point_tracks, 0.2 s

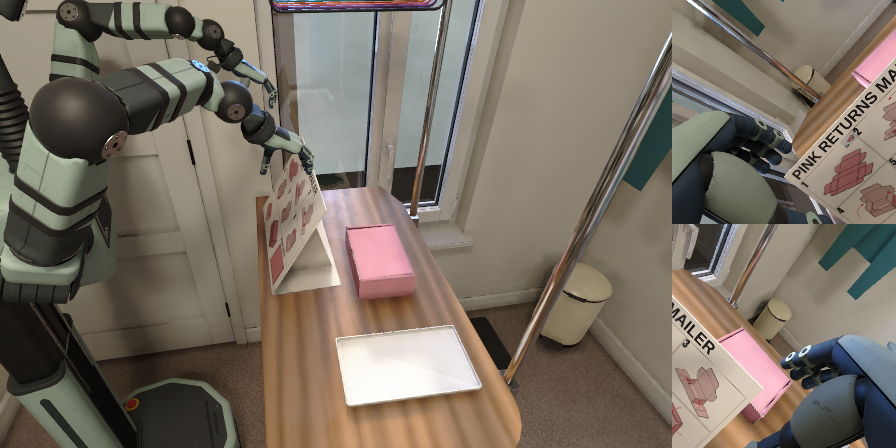R -109 -122 837, -10 65 76, 94 -18 28, 80, tips 13 -7 104, 18 86 105, 3 86 106, -11 86 102. L -213 -326 1067, -1 80 60, -98 13 -18, 57, tips 13 -4 105, 18 -74 105, 3 -74 105, -10 -75 102. Base. Camera 1661, 1 -80 -60
0: (284.4, 118.8, 0.746)
1: (260.8, 169.5, 0.823)
2: (306.5, 163.2, 0.851)
3: (0.013, -0.007, 0.104)
4: (0.018, 0.086, 0.105)
5: (0.003, 0.086, 0.106)
6: (-0.011, 0.086, 0.102)
10: (251.8, 57.5, 0.995)
11: (242.8, 104.8, 1.060)
12: (271.3, 102.8, 1.074)
13: (0.013, -0.004, 0.105)
14: (0.018, -0.074, 0.105)
15: (0.003, -0.074, 0.105)
16: (-0.010, -0.075, 0.102)
base: (0.000, 0.000, 0.000)

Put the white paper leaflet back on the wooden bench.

0: (279.4, 120.4, 0.734)
1: (256.8, 172.6, 0.810)
2: (303.3, 165.9, 0.837)
3: (0.013, -0.007, 0.105)
4: (0.018, 0.085, 0.106)
6: (-0.011, 0.085, 0.102)
10: (251.7, 57.5, 0.994)
11: (242.6, 104.8, 1.059)
12: (271.3, 102.8, 1.073)
